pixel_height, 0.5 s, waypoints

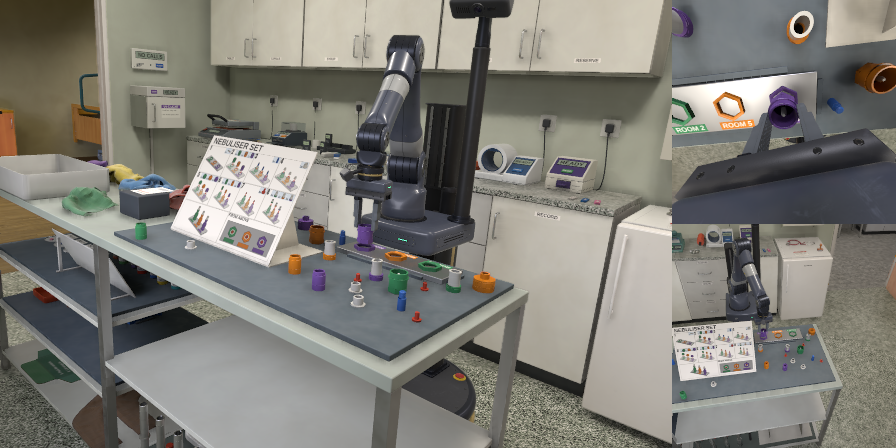R 98 328 1303, 0 100 1, -86 -1 51, 39. Base. Camera 421, 1 25 97, 100 -6 0

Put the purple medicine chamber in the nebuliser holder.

R365233067500497500489
